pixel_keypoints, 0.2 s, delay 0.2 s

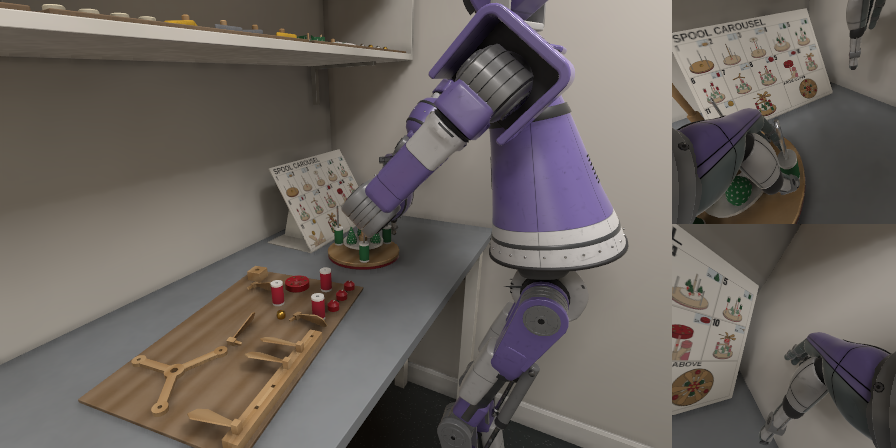R 198 -168 1455, -1 72 69, -13 -69 71, 96, tips 15 -12 123, 21 106 124, 4 106 125, -13 107 122. L 159 16 1249, 27 76 59, 75 21 -62, 27, tips 15 -18 125, 15 -75 126, 7 -44 73, -10 -40 65. Base. Camera 501, -4 -94 -33

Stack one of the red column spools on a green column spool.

Rt500500500i500500500r500500500 L541443491556491489542487494t499500500i500500500m500500500r500500501 B500500500
